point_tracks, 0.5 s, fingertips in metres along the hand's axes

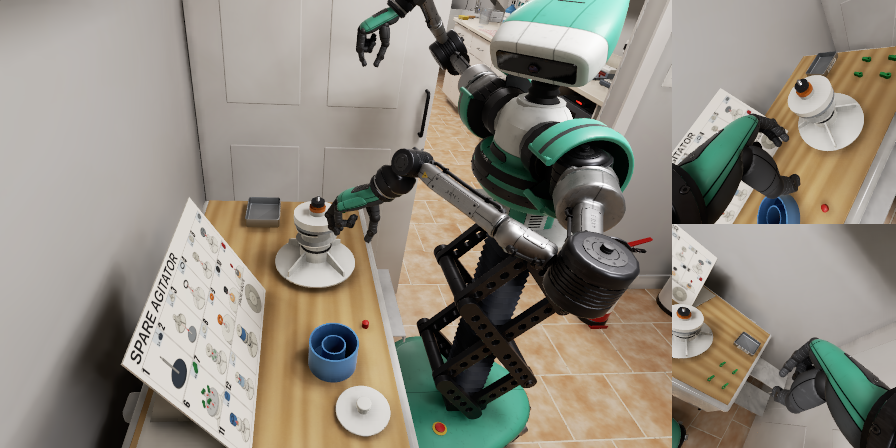R 93 -440 1181, -6 83 56, -99 -1 -10, 7, tips 15 31 124, 15 62 125, 6 44 75, -10 40 66, -21 39 59. L 37 17 936, -7 83 55, 90 28 -32, 53, tips 15 -13 124, 24 -81 125, 6 -81 125, -10 -40 65, -22 -39 60. Base. Camera 751, 6 -83 -56
0: (374.3, 12.0, 1.114)
1: (374.3, 60.9, 1.182)
2: (364.3, 60.4, 1.179)
3 thumb: (0.015, 0.031, 0.124)
4 index: (0.015, 0.062, 0.125)
5 middle: (0.006, 0.044, 0.075)
6 ring: (-0.010, 0.040, 0.066)
7 little: (-0.021, 0.039, 0.059)
10: (357.6, 181.4, 0.870)
11: (367.9, 236.0, 0.924)
12: (336.8, 226.2, 0.947)
13 thumb: (0.015, -0.013, 0.124)
14 index: (0.024, -0.081, 0.125)
15 middle: (0.006, -0.081, 0.125)
16 ring: (-0.010, -0.040, 0.065)
17 little: (-0.022, -0.039, 0.060)
base: (0.000, 0.000, 0.000)

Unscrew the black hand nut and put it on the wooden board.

0: (374.1, 12.0, 1.115)
1: (374.1, 60.9, 1.183)
2: (364.0, 60.4, 1.180)
4 index: (0.015, 0.063, 0.125)
5 middle: (0.006, 0.043, 0.075)
10: (330.5, 142.8, 0.924)
11: (338.9, 198.3, 0.970)
12: (316.3, 185.9, 1.010)
14 index: (0.023, -0.080, 0.125)
17 little: (-0.021, -0.039, 0.060)
